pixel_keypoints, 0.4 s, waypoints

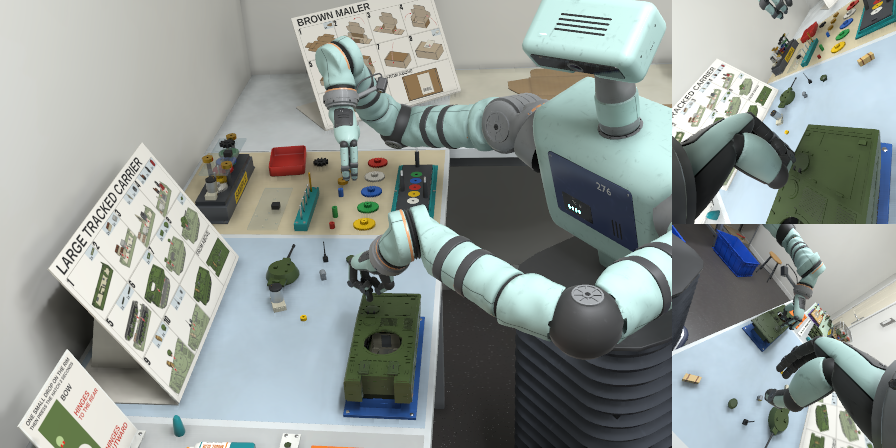R 29 -101 1546, 9 85 52, -5 52 -85, 26, tips 12 20 104, 18 59 105, 4 59 106. L 57 120 1377, 6 82 56, 74 34 -58, 0, tips 21 -39 70, 14 -43 105, 5 -37 66. Base. Camera 919, -9 -85 -52

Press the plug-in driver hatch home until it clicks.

R510329500515408502514427499t500500500i500499500m500501499 L528524506537618502528611503t497502498i500502499m500500496 B500500500
